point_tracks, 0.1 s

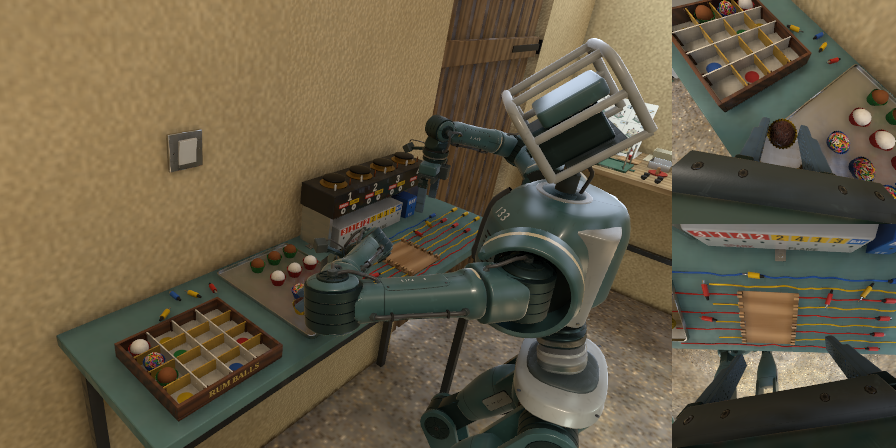R 254 -66 1417, -9 89 45, 45 -37 81, 110. L -73 166 1113, -74 59 33, 3 -46 89, 40. Base. Camera 731, 10 -89 -45
0: (433.0, 159.2, 1.362)
1: (418.1, 207.4, 1.364)
2: (432.1, 192.0, 1.470)
10: (342.0, 267.8, 1.073)
11: (302.9, 290.4, 1.139)
12: (300.5, 306.6, 1.086)
base: (0.000, 0.000, 0.000)

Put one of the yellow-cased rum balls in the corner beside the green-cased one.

0: (433.1, 159.2, 1.362)
1: (418.1, 207.4, 1.363)
2: (432.1, 192.0, 1.469)
10: (326.0, 271.0, 1.025)
11: (286.1, 294.7, 1.090)
12: (282.9, 311.3, 1.039)
